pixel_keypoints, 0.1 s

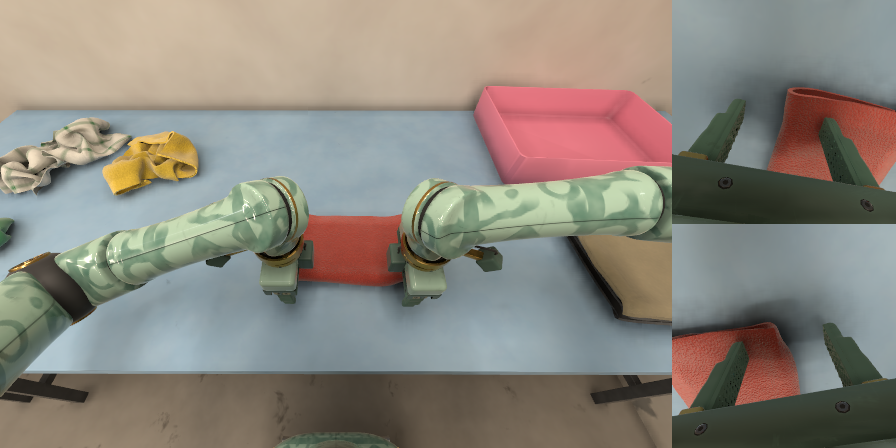R 123 97 492, 1 50 87, 0 87 -50, 70. L -80 94 497, -1 51 86, 1 -86 51, 70. Base. Head 0 52. Camera 485, 0 -62 -79

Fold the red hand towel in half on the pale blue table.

R588531485566541488574615486 L442526483456538487451610484 B500500500 E499500
